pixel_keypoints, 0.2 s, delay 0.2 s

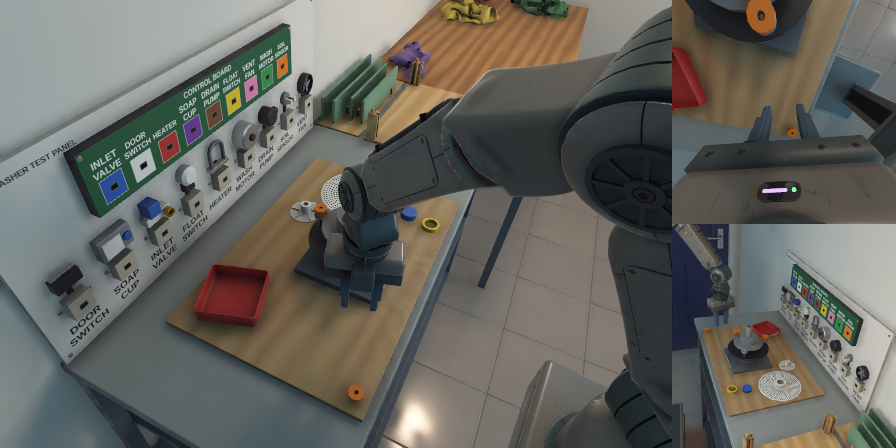R 37 120 705, -4 72 69, 99 12 -7, 35. Base. Camera 1527, 4 -72 -69

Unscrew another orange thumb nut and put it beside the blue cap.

R530451548515518563532551521 B500500500
